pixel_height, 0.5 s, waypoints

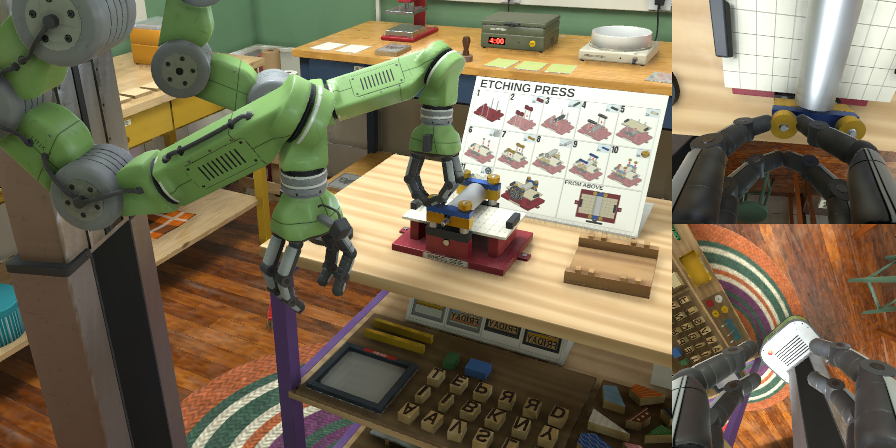R -55 518 873, 0 100 0, -81 0 -59, 48, tips 18 -32 146, 18 32 147, -18 32 146, -18 -32 147. L 162 581 1304, -5 99 -11, 89 -1 -46, 18, tips 19 16 146, 18 -17 146, -18 -6 142, -18 5 142. Base. Camera 715, -2 43 90, 100 4 0

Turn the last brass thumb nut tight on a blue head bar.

R310289196500500500501t500499500i500500500m500500500r500500500 L425195134500630500485t499477489i501532483m500518490r500483491 B500500500
